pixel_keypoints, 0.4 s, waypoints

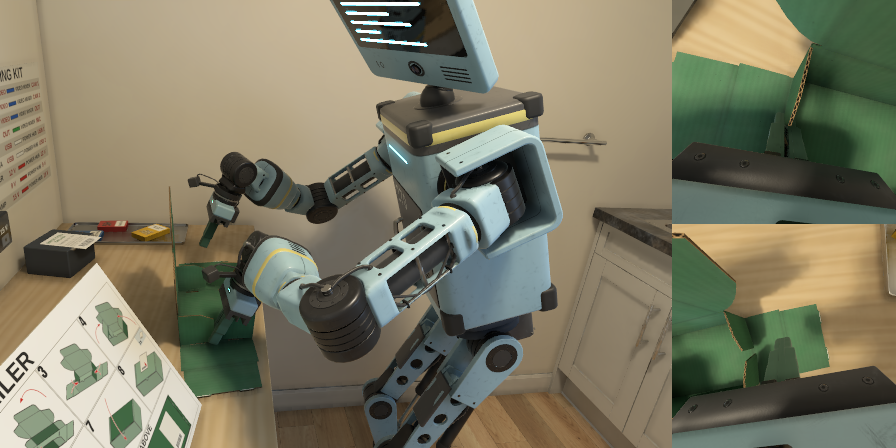R -335 45 1205, -46 87 20, -31 -37 88, 0. L -249 230 967, -52 84 16, -34 -37 86, 3. Base. Camera 599, 9 -93 -36

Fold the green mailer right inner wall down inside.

R375468560364530565363526564 L408605506379672503380678508 B500500500
